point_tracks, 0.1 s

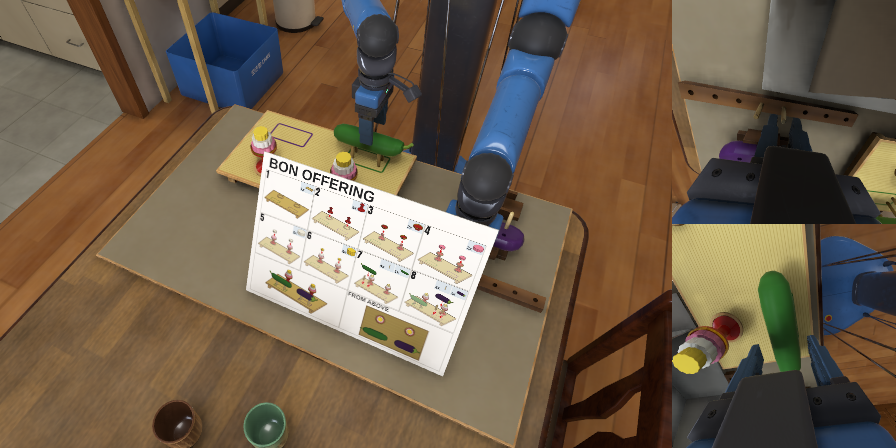R 82 -213 1060, 2 61 79, 44 -72 54, 64. L 245 59 929, 3 59 80, -90 -33 28, 20. Base. Camera 1595, -3 -60 -80
0: (374.2, 82.0, 0.965)
1: (364.4, 139.3, 1.038)
2: (379.4, 116.1, 1.083)
10: (472.8, 215.7, 0.833)
11: (450.7, 249.5, 0.935)
12: (470.5, 256.6, 0.924)
base: (0.000, 0.000, 0.000)

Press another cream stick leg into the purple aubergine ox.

0: (374.2, 81.9, 0.965)
1: (364.4, 139.2, 1.038)
2: (379.4, 116.0, 1.083)
10: (473.1, 215.3, 0.833)
11: (450.9, 249.2, 0.935)
12: (470.6, 256.3, 0.924)
